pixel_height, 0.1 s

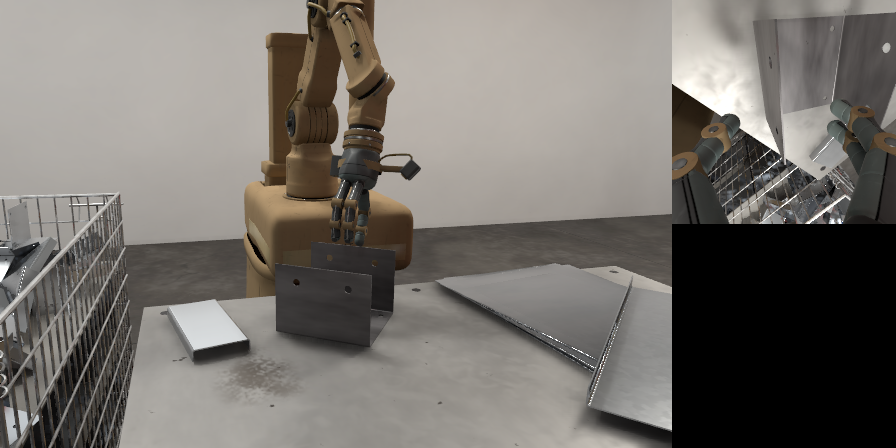R 25 188 747, -11 95 -29, -33 -31 -89, 69, tips 0 -42 122, 10 41 123, -10 41 123. Camera 299, 0 22 97, 100 -1 0

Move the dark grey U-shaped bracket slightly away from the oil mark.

R352258076500500500495t500501500i500495500m500495500
